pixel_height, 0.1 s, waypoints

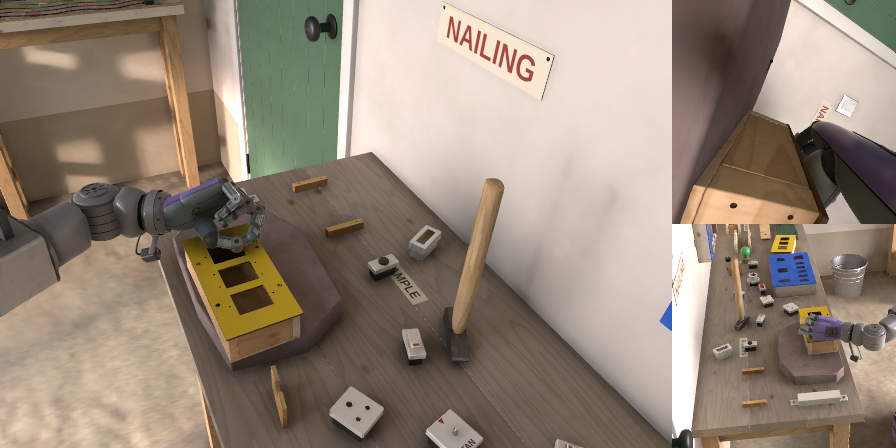R -91 491 589, 80 17 -58, 60 -27 75, 0, tips 18 43 103, 21 52 102, 5 41 110, -8 29 71, -17 29 65. Base. Camera 601, 2 62 79, 100 -3 0

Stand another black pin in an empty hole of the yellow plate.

Rt500502499i500496497m500501500r500500498l501500501 B501501500
